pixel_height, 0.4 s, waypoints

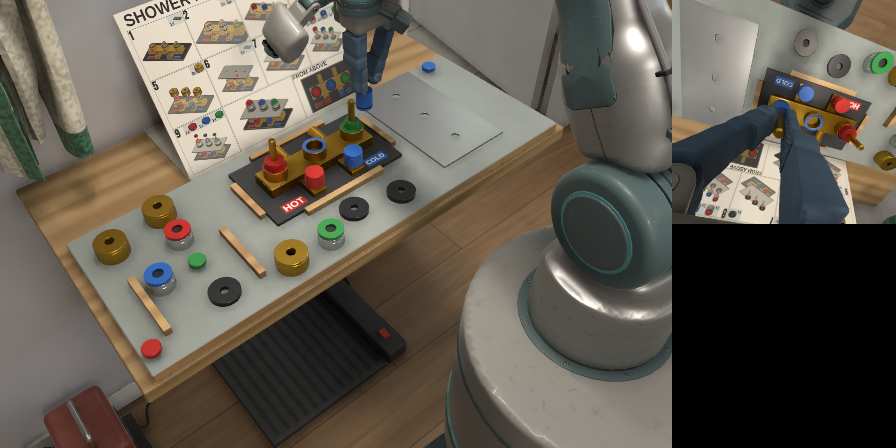R 18 599 870, 0 100 0, -78 0 -63, 10. Camera 773, -3 73 68, 100 4 0

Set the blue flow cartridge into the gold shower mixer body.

R310104154499501501490
